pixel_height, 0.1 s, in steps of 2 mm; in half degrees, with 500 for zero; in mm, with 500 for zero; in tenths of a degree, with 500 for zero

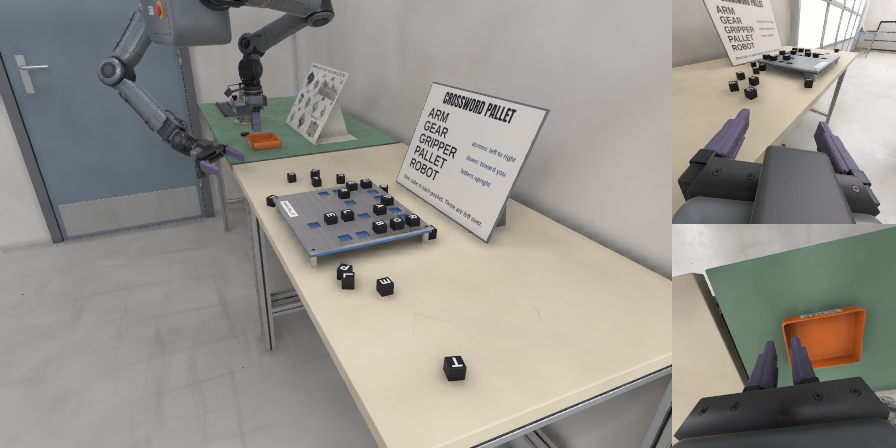R -307 393 1614, 0 100 0, -37 0 93, 22. L -345 430 1297, 82 18 -55, -58 18 -80, 94. Base. Camera 1324, -1 45 89, 100 2 0

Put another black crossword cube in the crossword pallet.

R255125468500500500500 L228163447 B500500500
